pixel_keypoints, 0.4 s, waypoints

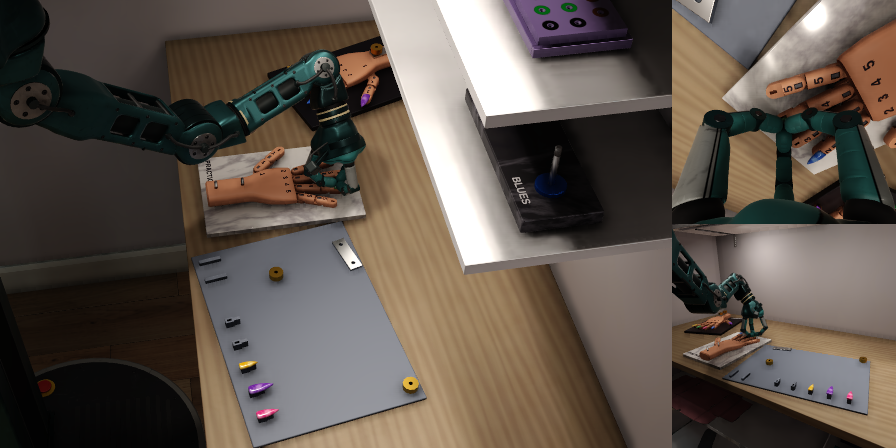R 3 -72 1962, 0 70 72, -50 -62 60, 4, tips 0 -11 135, 9 5 135, -8 5 135. Base. Camera 1389, 0 -70 -72

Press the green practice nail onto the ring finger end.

R500381505502455505497446503t500500501i499499499m501500499 B500500500
